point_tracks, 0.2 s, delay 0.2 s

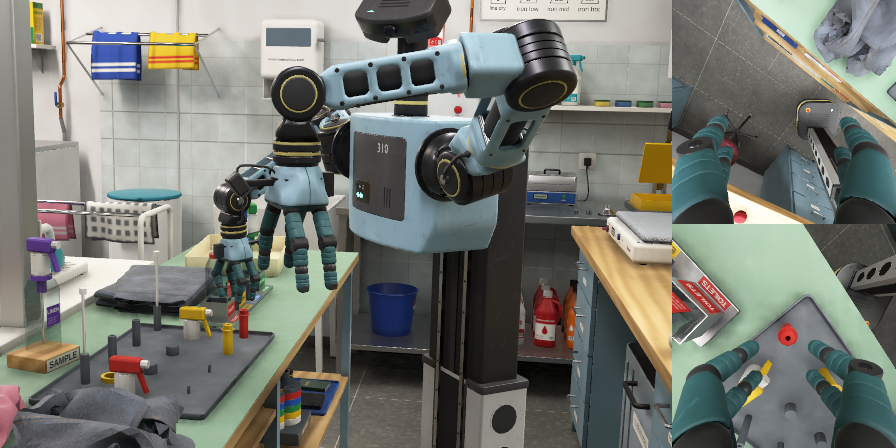R -229 159 1988, 2 98 20, 66 14 -74, 50, tips 19 -33 131, 19 33 131, -19 33 131, -19 -33 131. L -51 57 1093, -2 99 17, -43 -16 89, 112, tips 19 66 131, 19 -66 131, -19 -66 131, -19 66 131. Base. Camera 599, 2 -99 -16
0: (233.2, 241.2, 1.963)
1: (226.8, 289.0, 2.013)
2: (244.3, 295.0, 1.962)
3: (0.019, -0.033, 0.131)
4: (0.019, 0.033, 0.131)
5: (-0.019, 0.033, 0.131)
6: (-0.019, -0.033, 0.131)
10: (295.8, 174.0, 1.074)
11: (275.6, 258.2, 1.152)
12: (316.1, 279.4, 1.035)
13: (0.019, 0.066, 0.131)
14: (0.019, -0.066, 0.131)
15: (-0.019, -0.066, 0.131)
16: (-0.019, 0.066, 0.131)
base: (0.000, 0.000, 0.000)

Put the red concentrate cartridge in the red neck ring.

0: (234.4, 246.2, 1.961)
1: (228.0, 294.0, 2.010)
2: (245.5, 300.1, 1.958)
5: (-0.019, 0.034, 0.131)
10: (296.0, 174.1, 1.074)
11: (275.9, 258.3, 1.152)
12: (316.4, 279.4, 1.035)
